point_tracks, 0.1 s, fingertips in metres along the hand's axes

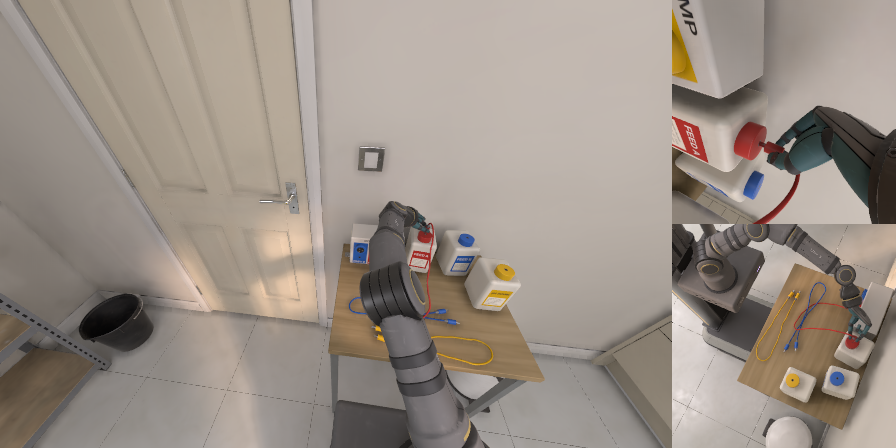R 316 13 783, 80 52 31, 12 -63 77, 4, tips 14 27 104, 13 49 105, 5 38 52. Base. Camera 699, 0 -78 -62
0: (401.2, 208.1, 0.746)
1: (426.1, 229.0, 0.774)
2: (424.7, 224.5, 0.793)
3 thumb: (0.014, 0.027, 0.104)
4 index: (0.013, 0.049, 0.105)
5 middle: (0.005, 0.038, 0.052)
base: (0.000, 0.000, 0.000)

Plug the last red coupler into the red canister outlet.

0: (401.2, 208.3, 0.747)
1: (425.9, 228.8, 0.776)
2: (424.8, 225.1, 0.792)
3 thumb: (0.014, 0.038, 0.101)
4 index: (0.015, 0.038, 0.101)
5 middle: (0.005, 0.037, 0.053)
